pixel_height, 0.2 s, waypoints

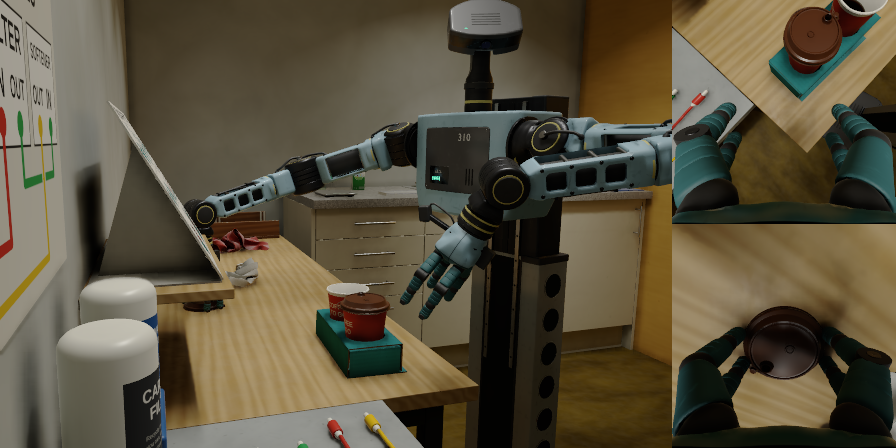R -331 401 1374, 0 100 0, -74 0 67, 78, tips 19 -47 131, 19 47 131, -19 49 131, -19 -48 132. L 156 253 909, -44 86 25, 50 0 87, 99, tips 18 58 131, 19 -58 131, -19 -58 131, -19 58 131. Base. Camera 415, 0 15 99, 100 -1 0

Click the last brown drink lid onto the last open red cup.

R201300015500500500485t500503501i500497500m500495501r500502500 L429295161500500500501t500501500i500499500m500500500r500500500 B500500500
